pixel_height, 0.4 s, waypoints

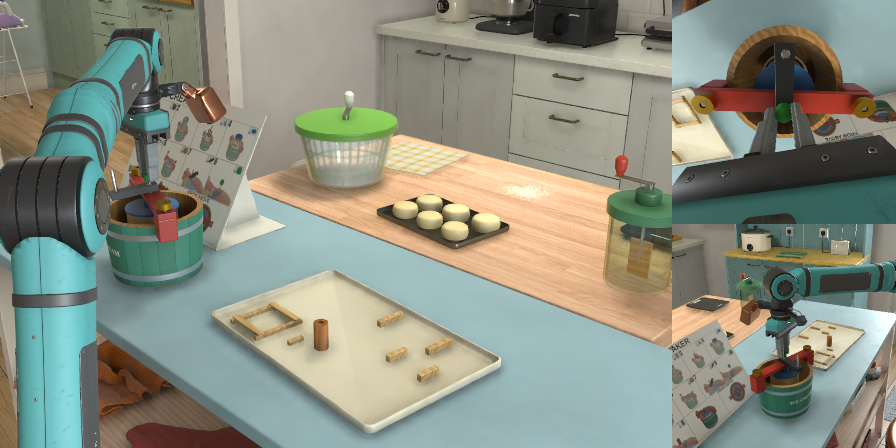R -356 492 1459, 0 100 0, -63 0 77, 20. Camera 691, 0 38 92, 100 1 0

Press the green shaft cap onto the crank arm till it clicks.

R149179184500500500481
